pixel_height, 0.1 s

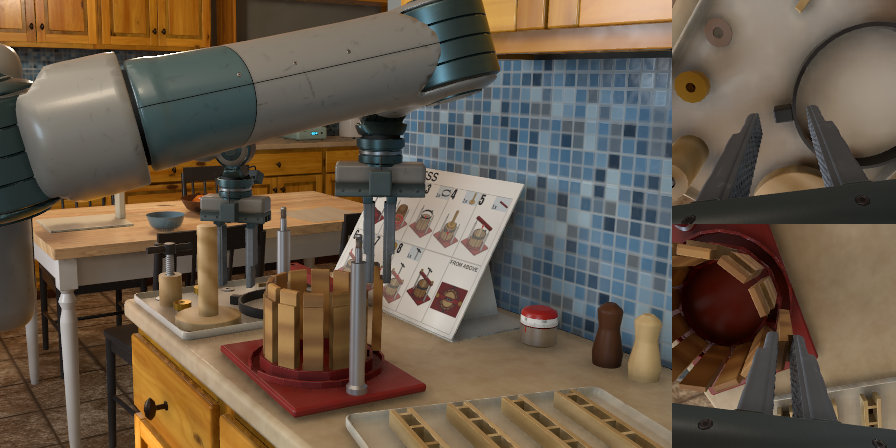R 66 284 1146, 0 100 -1, 100 0 -4, 13. L -191 390 1511, 0 100 0, 97 0 -24, 46. Base. Camera 443, 0 18 98, 100 -1 0

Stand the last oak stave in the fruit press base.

R374277152501500500487 L236279053 B500500500
